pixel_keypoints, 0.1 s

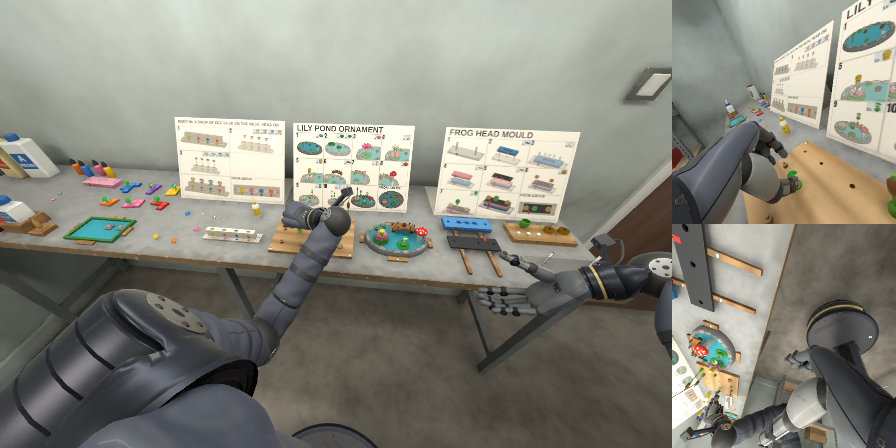R 341 112 500, -92 -23 32, 0 81 59, 96, tips 15 -12 123, 21 106 124, 4 106 125, -13 107 122, -28 104 102. L -119 -10 734, -20 33 92, 83 55 -2, 17, tips 15 -24 125, 15 -69 125, 6 -43 74, -10 -41 66, -21 -39 60. Base. Head 35 42. Camera 547, 0 -74 -67

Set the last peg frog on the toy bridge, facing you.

R724603500t500500500 L465475510466500509459493508t500500500i500500500m500500500r500500500l500500500 B500500500
